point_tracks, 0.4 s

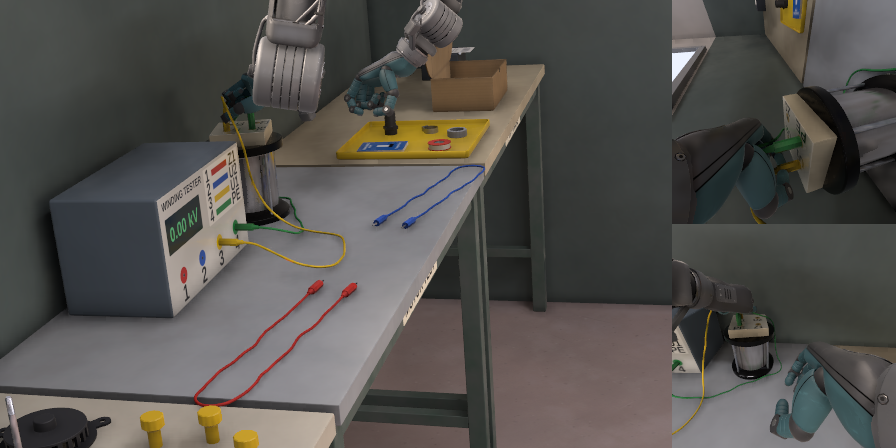R 61 -202 2139, -18 98 -10, -83 -10 55, 12, tips 17 28 106, 17 66 108, 7 43 74, -10 40 66. L -215 -194 2083, -83 52 20, -3 32 -95, 0, tips 16 -36 106, 18 -57 109, 7 -45 63, -10 -43 56. Base. Camera 1422, -9 -95 -31
0: (378.3, 56.9, 2.151)
1: (374.2, 117.8, 2.130)
2: (360.2, 117.0, 2.148)
3: (0.017, 0.028, 0.106)
4: (0.017, 0.066, 0.108)
5: (0.007, 0.043, 0.074)
6: (-0.010, 0.040, 0.066)
10: (272.4, 83.5, 2.059)
11: (219.0, 119.9, 2.074)
12: (220.3, 117.4, 2.093)
13: (0.016, -0.036, 0.106)
14: (0.018, -0.057, 0.109)
15: (0.007, -0.045, 0.063)
16: (-0.010, -0.043, 0.056)
base: (0.000, 0.000, 0.000)

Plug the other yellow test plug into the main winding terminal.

0: (378.3, 57.0, 2.151)
1: (374.3, 117.9, 2.130)
2: (360.2, 117.2, 2.148)
3: (0.017, 0.027, 0.106)
5: (0.007, 0.044, 0.073)
10: (272.7, 82.8, 2.058)
11: (218.6, 120.1, 2.066)
12: (221.0, 115.7, 2.100)
13: (0.018, -0.025, 0.109)
14: (0.017, -0.069, 0.107)
15: (0.007, -0.044, 0.074)
16: (-0.010, -0.040, 0.067)
